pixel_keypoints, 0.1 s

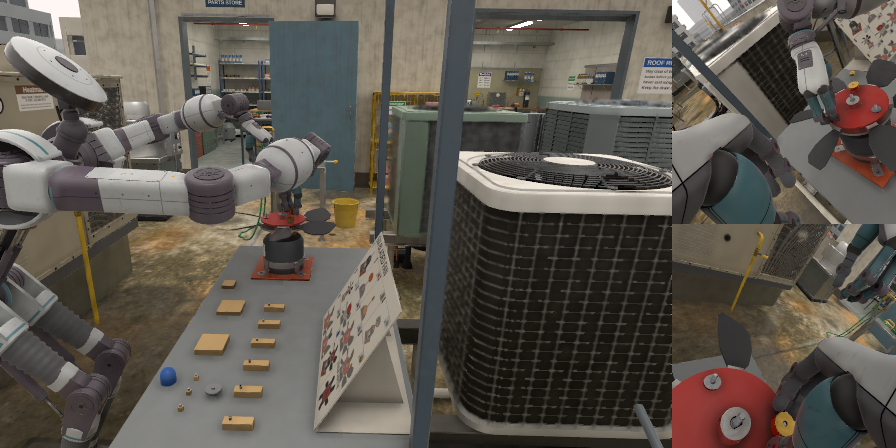R -154 -57 1531, -1 95 32, -56 -27 78, 29, tips 21 33 153, 33 82 155, 9 83 154. L -296 -237 1696, -1 95 32, -93 -12 34, 27, tips 21 -35 153, 34 -81 155, 9 -82 155. Base. Camera 637, 2 -95 -31

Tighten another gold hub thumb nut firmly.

R455425502460476508451474494t500505500i500495500m500496500 L423363500420408499428410501t500500500i500500500m500500500 B500500500
